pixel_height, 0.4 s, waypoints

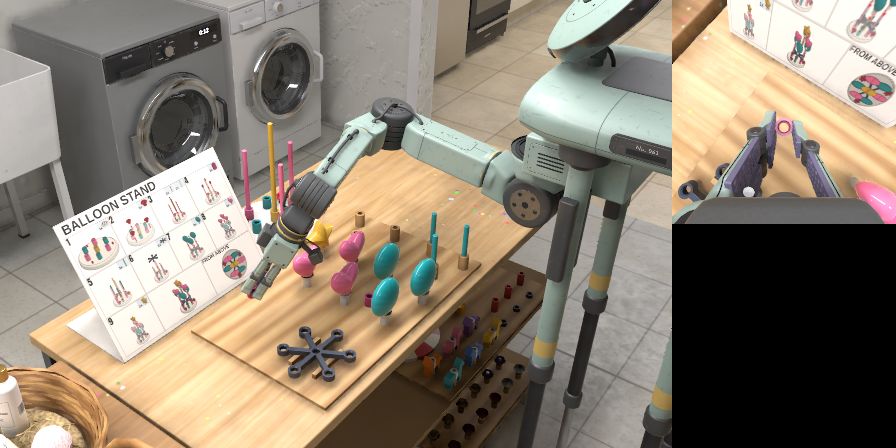R -169 960 1269, -50 87 3, 7 1 100, 19. Base. Camera 1068, 0 54 84, 100 1 0

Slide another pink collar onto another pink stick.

R283226169501496500481 B500500500
